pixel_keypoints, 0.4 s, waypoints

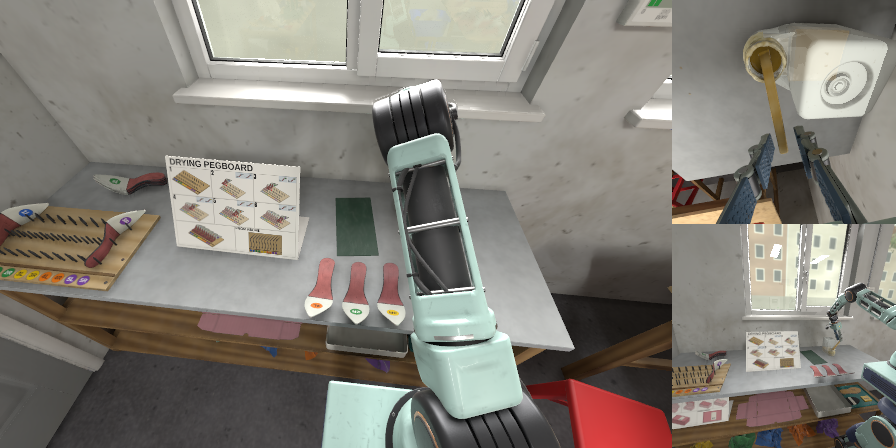R 330 -94 862, 46 57 68, -3 -75 66, 32. Base. Head 6 49. Camera 757, 0 -66 -75

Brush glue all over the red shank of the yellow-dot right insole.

R594406482606458478600438490 B500501500 E499500
